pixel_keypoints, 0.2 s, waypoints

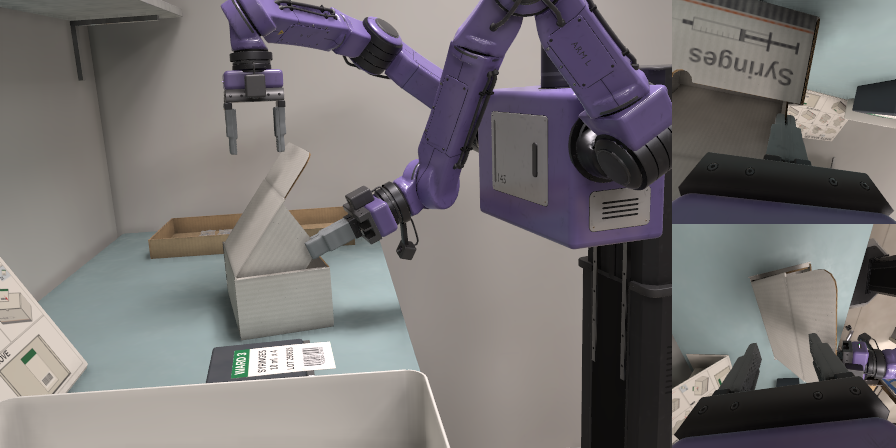R -132 -130 1136, 5 99 16, 98 -8 20, 68. L -33 35 1046, -87 47 -11, 24 22 -95, 2. Base. Camera 391, -7 -97 -22

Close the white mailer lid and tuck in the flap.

R423284507401395506453389508 L545479500478535502476531498 B500500500
